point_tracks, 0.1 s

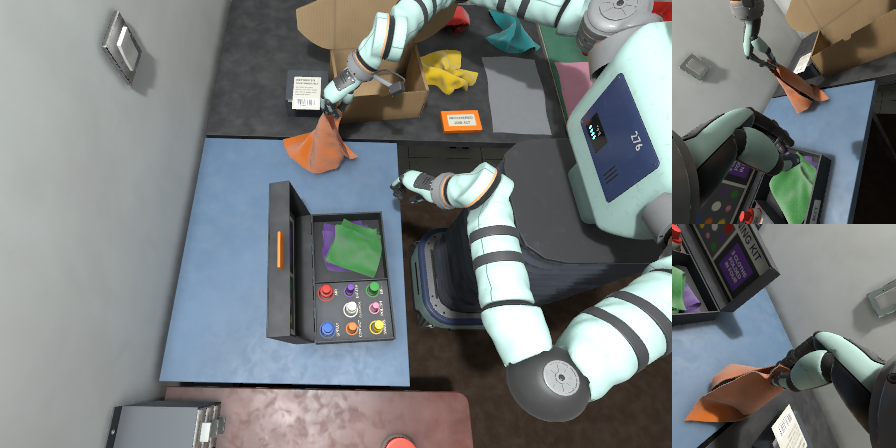R -1 -251 825, -6 29 95, -93 33 -16, 0, tips 11 33 105, 18 38 104, 4 41 106. L 153 -59 775, -9 34 94, 82 56 -12, 10, tips 13 -28 104, 18 -51 105, 4 -50 105. Base. Camera 870, 2 -39 -92
0: (338.5, 76.4, 0.710)
1: (338.7, 111.1, 0.826)
2: (330.5, 113.5, 0.823)
3: (0.011, 0.033, 0.105)
4: (0.018, 0.038, 0.104)
5: (0.004, 0.041, 0.106)
10: (424.7, 168.5, 0.662)
11: (412.6, 199.3, 0.773)
12: (400.6, 191.5, 0.777)
13: (0.013, -0.028, 0.104)
14: (0.018, -0.051, 0.105)
15: (0.004, -0.050, 0.105)
base: (0.000, 0.000, 0.000)

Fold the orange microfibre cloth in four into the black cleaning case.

0: (344.5, 63.3, 0.688)
1: (345.1, 101.7, 0.804)
2: (336.6, 104.1, 0.801)
3: (0.016, 0.061, 0.091)
4: (0.015, 0.024, 0.096)
5: (0.004, 0.031, 0.100)
10: (424.8, 168.6, 0.662)
11: (412.7, 199.4, 0.773)
12: (400.5, 191.5, 0.776)
13: (0.013, -0.027, 0.104)
